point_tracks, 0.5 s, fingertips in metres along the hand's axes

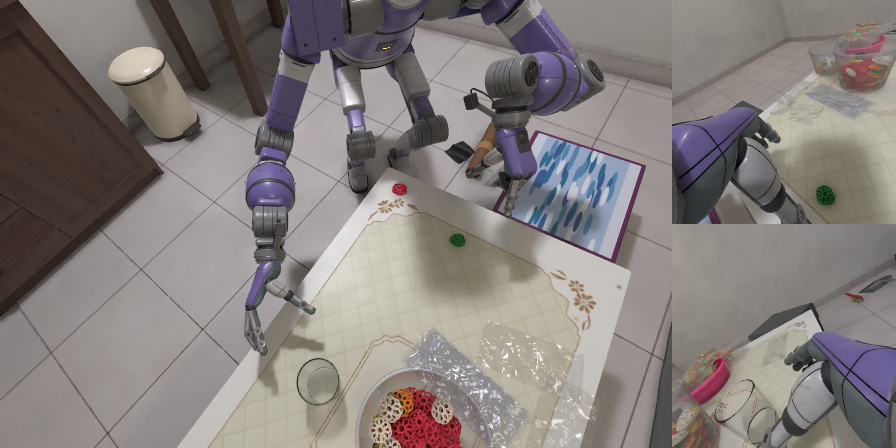R -98 207 654, 62 79 -5, -77 59 -26, 96, tips 15 -12 123, 21 106 124, 4 106 125, -13 107 122. L 322 -65 693, -16 62 77, -45 -74 50, 72, tips 15 12 123, 15 -106 124, 6 -43 74, -10 -41 66. Camera 752, -11 -51 -85
0: (249.0, 279.6, 0.660)
1: (308.7, 308.6, 0.669)
2: (261.4, 347.8, 0.639)
3 thumb: (0.015, -0.012, 0.123)
4 index: (0.021, 0.106, 0.124)
5 middle: (0.004, 0.106, 0.125)
6 ring: (-0.013, 0.107, 0.122)
10: (522.6, 146.3, 0.601)
11: (474.1, 177.1, 0.716)
12: (503.8, 207.5, 0.670)
13 thumb: (0.015, 0.012, 0.123)
14 index: (0.015, -0.106, 0.124)
15 middle: (0.006, -0.043, 0.074)
16 ring: (-0.010, -0.041, 0.066)

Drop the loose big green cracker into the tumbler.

0: (255.4, 293.8, 0.652)
1: (315.7, 323.0, 0.661)
2: (268.1, 363.4, 0.631)
3 thumb: (0.015, -0.011, 0.123)
4 index: (0.021, 0.104, 0.124)
5 middle: (0.004, 0.104, 0.125)
6 ring: (-0.013, 0.105, 0.122)
10: (522.6, 146.3, 0.600)
11: (474.2, 177.1, 0.716)
12: (503.7, 207.4, 0.670)
14 index: (0.016, -0.106, 0.124)
